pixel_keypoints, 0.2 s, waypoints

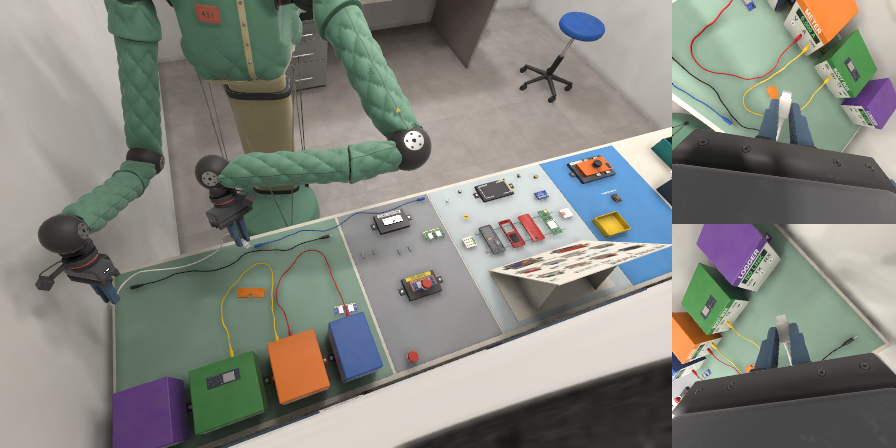R -580 190 861, 10 81 58, -95 -9 29, 16. L -265 45 945, 20 83 52, -59 52 -61, 16. Base. Camera 1949, 5 -49 -87

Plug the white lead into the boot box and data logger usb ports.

R261586530288633533281633524 L356494464369553470376547459 B500500500
